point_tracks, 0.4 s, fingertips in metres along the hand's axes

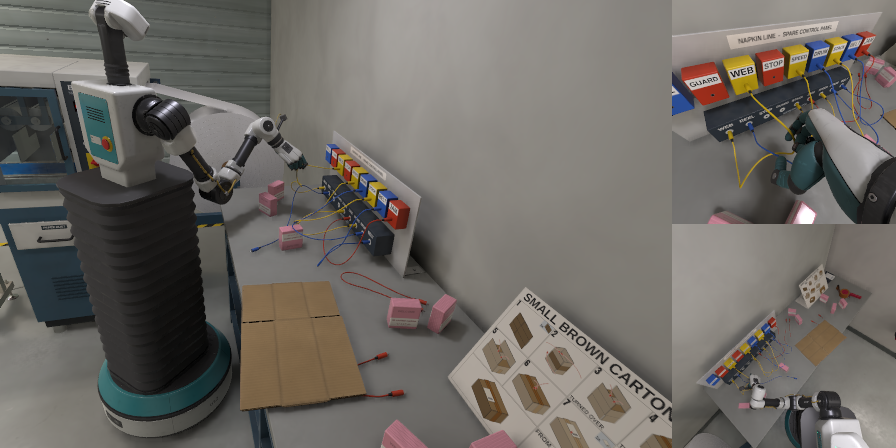R -170 -246 1585, 7 53 84, 87 38 -31, 15, tips 17 27 107, 17 70 108, 6 44 75, -10 41 64, -22 39 58. Base. Camera 764, 9 -88 -47
0: (290.8, 145.8, 1.484)
1: (292.1, 164.3, 1.590)
2: (298.9, 167.0, 1.579)
3 thumb: (0.017, 0.027, 0.107)
4 index: (0.017, 0.070, 0.108)
5 middle: (0.006, 0.044, 0.075)
6 ring: (-0.010, 0.041, 0.064)
7 little: (-0.022, 0.039, 0.058)
base: (0.000, 0.000, 0.000)

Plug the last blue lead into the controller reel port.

0: (294.1, 154.0, 1.484)
1: (286.1, 173.7, 1.575)
2: (293.8, 175.0, 1.581)
4 index: (0.017, 0.067, 0.107)
6 ring: (-0.010, 0.041, 0.065)
7 little: (-0.021, 0.039, 0.060)
